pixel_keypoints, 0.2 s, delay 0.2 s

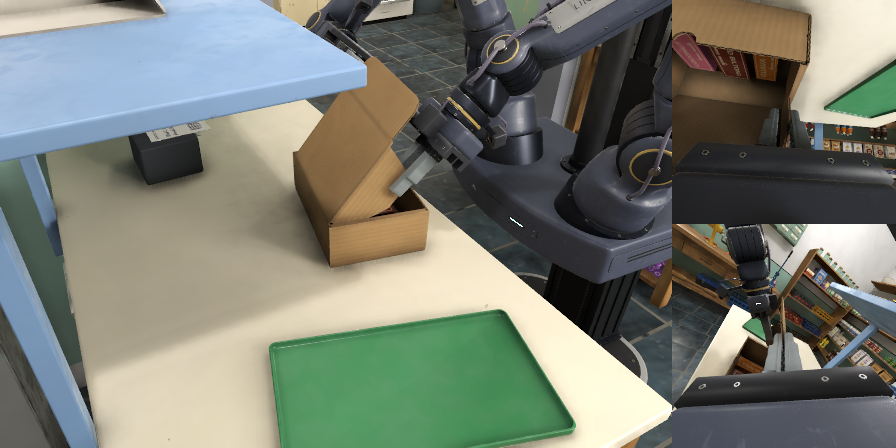R 43 -251 912, 27 55 -79, -74 -40 -54, 2. L 88 -60 806, -67 70 25, 33 58 -75, 14. Base. Camera 542, -1 -82 -58

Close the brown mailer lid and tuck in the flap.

R508244505532282504525271507 L652280477599393458582362505 B500500500
